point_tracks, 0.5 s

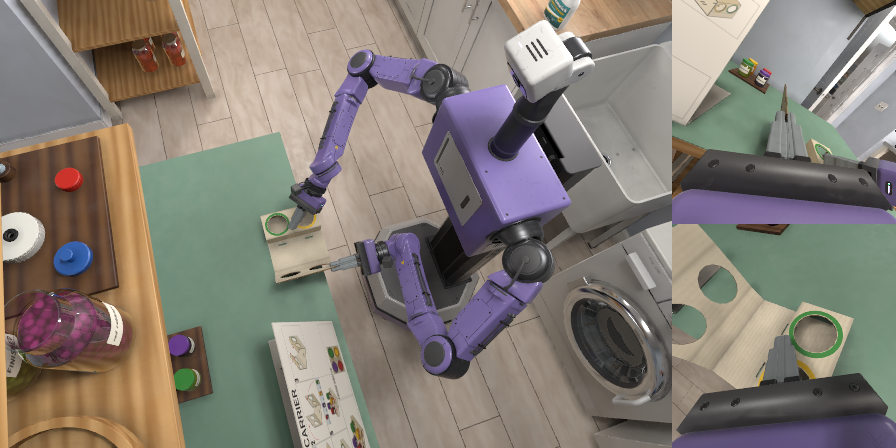R -131 3 1289, -48 80 35, -80 -57 20, 0. L -4 119 1177, -96 26 -13, -25 -97 -4, 2. Base. Camera 2039, 3 -37 -93
0: (310.5, 191.7, 1.247)
1: (295.0, 225.8, 1.287)
2: (289.9, 222.1, 1.291)
10: (374.0, 254.0, 1.193)
11: (332.7, 261.6, 1.176)
12: (334.6, 269.1, 1.177)
base: (0.000, 0.000, 0.000)

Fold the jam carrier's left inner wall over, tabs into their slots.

0: (310.5, 192.1, 1.249)
1: (295.2, 226.0, 1.291)
2: (290.2, 222.4, 1.295)
10: (367.4, 233.0, 1.199)
11: (326.2, 241.3, 1.189)
12: (328.1, 246.4, 1.175)
